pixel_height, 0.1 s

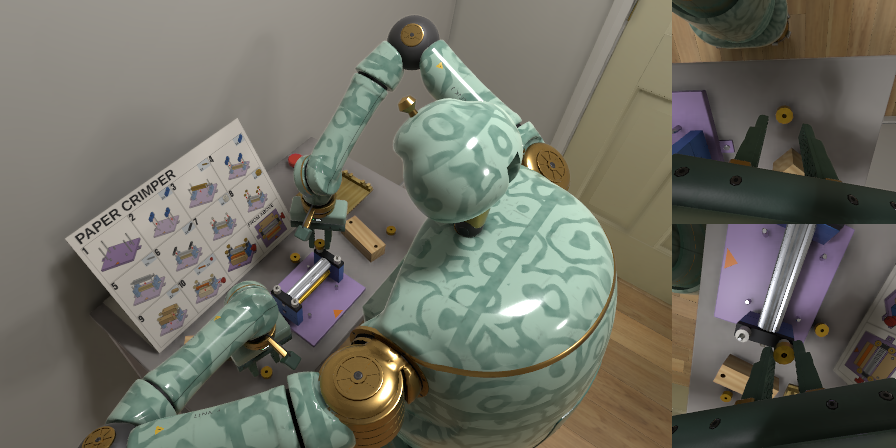R -30 889 668, 0 100 0, -99 0 11, 23. L -133 941 414, 0 100 0, -81 0 -59, 37. Base. Camera 996, 1 78 63, 100 -1 0

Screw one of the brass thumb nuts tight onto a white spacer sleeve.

R319242105500485500510 L263362055 B500500500
